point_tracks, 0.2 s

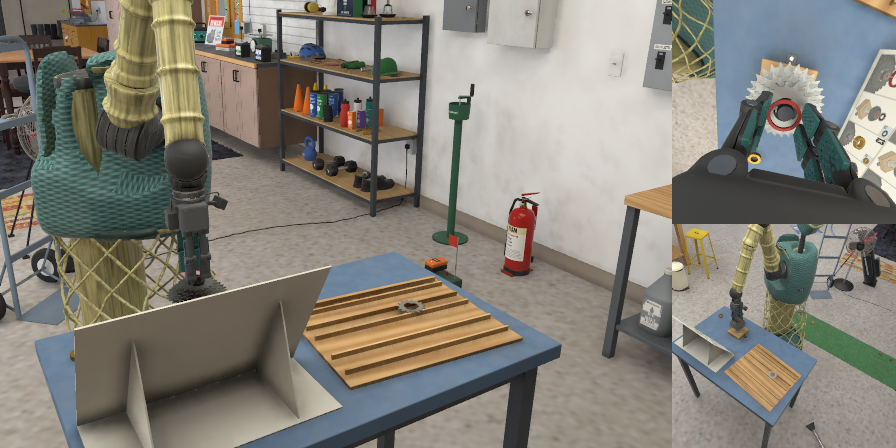R -295 89 1343, -1 94 35, 45 31 -84, 40. Base. Camera 716, 1 -94 -35
0: (189.4, 211.2, 1.301)
1: (189.7, 260.4, 1.368)
2: (197.5, 271.0, 1.318)
base: (0.000, 0.000, 0.000)

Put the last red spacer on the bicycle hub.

0: (189.4, 211.8, 1.301)
1: (190.4, 261.8, 1.364)
2: (196.9, 270.7, 1.322)
